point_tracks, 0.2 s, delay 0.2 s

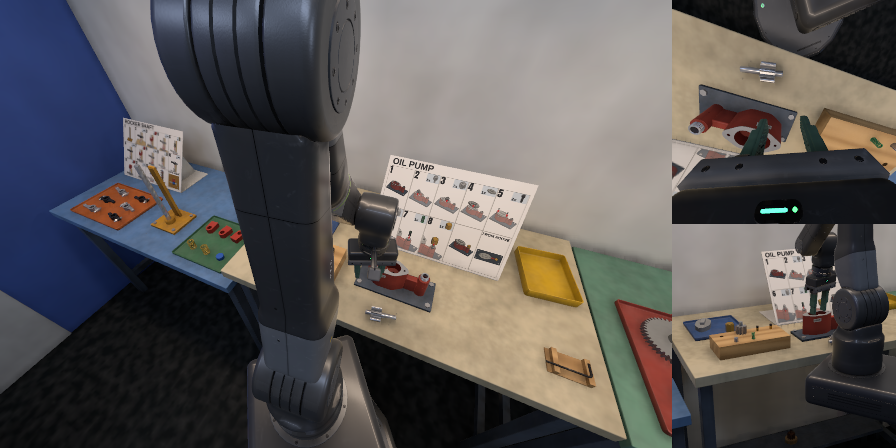R 84 128 673, 1 65 76, -100 0 1, 45. Camera 1546, 0 -72 -69
0: (371.9, 244.9, 0.582)
1: (379.9, 272.1, 0.672)
2: (354.7, 271.9, 0.673)

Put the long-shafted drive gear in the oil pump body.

0: (363.6, 255.4, 0.571)
1: (376.0, 283.1, 0.656)
2: (353.0, 272.4, 0.680)
